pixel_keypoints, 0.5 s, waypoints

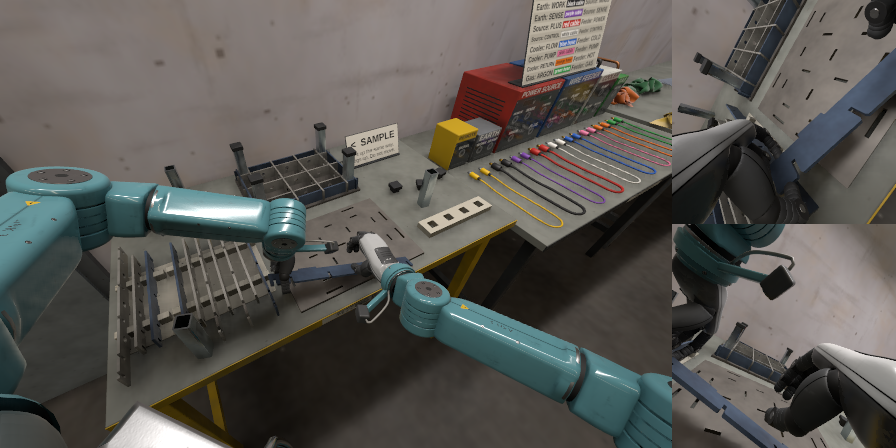R 41 75 633, -36 24 90, -12 -97 20, 22, tips 15 28 124, 21 65 125, 4 65 125. L -123 134 633, -9 91 41, 35 42 -84, 20, tips 18 -23 106, 19 -71 107, 6 -45 62. Base. Head 20 44. Camera 606, 0 -72 -70

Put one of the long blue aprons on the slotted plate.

R544536500518560501516537499t500500500i500500500m500500500 L443497553446580489444576472t501478491i502521490m500500500 B500500500 E501500
